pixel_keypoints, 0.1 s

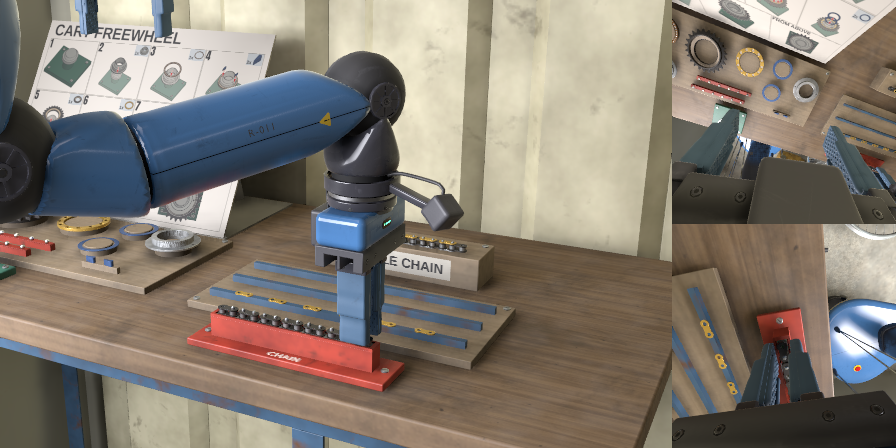R 24 97 886, 0 95 31, -46 28 -84, 16. L -265 -250 1164, 0 95 31, 95 10 -29, 94. Base. Camera 420, 0 -95 -31

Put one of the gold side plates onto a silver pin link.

R539453510546619510530640510 B500500500
